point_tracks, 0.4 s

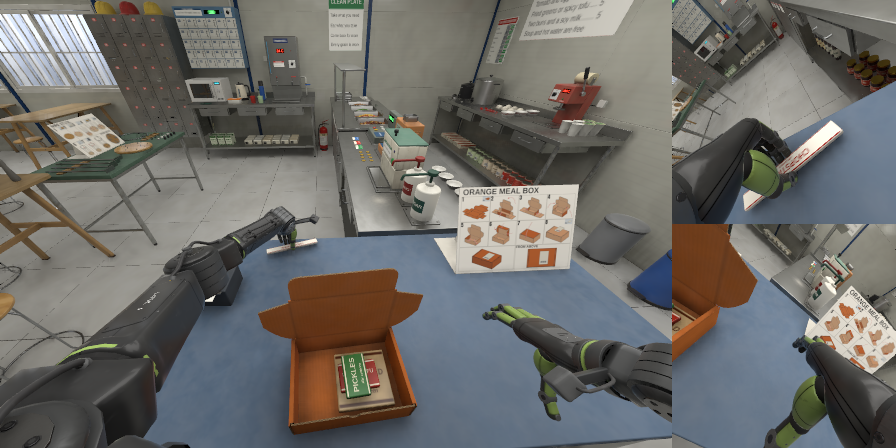R 339 261 430, 0 80 60, -6 -60 80, 96, tips 15 -36 106, 21 130 107, 4 130 108, -13 131 104, -31 125 83. L -171 78 888, 1 80 61, 20 59 -78, 20, tips 15 -26 125, 20 -61 126, 4 -60 125, -12 -58 122, -27 -57 109. Base. Camera 627, 0 -79 -61
0: (547.6, 326.8, 0.357)
1: (535.1, 396.0, 0.383)
2: (492.8, 329.5, 0.476)
3: (0.015, -0.036, 0.106)
4: (0.021, 0.130, 0.107)
5: (0.004, 0.130, 0.108)
6: (-0.013, 0.131, 0.104)
7: (-0.031, 0.125, 0.083)
10: (287.8, 218.2, 0.816)
11: (292.1, 246.1, 0.873)
12: (291.6, 239.4, 0.904)
13: (0.015, -0.026, 0.125)
14: (0.020, -0.061, 0.126)
15: (0.004, -0.060, 0.125)
16: (-0.012, -0.058, 0.122)
17: (-0.027, -0.057, 0.109)
base: (0.000, 0.000, 0.000)

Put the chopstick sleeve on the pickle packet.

0: (548.0, 327.3, 0.356)
1: (535.4, 396.6, 0.382)
2: (493.0, 329.9, 0.475)
3: (0.015, -0.036, 0.107)
4: (0.021, 0.129, 0.107)
7: (-0.030, 0.125, 0.083)
10: (287.8, 206.6, 0.762)
11: (291.9, 235.9, 0.825)
12: (292.4, 231.5, 0.845)
13: (0.017, -0.052, 0.117)
14: (0.020, -0.047, 0.121)
15: (0.004, -0.052, 0.122)
16: (-0.012, -0.055, 0.121)
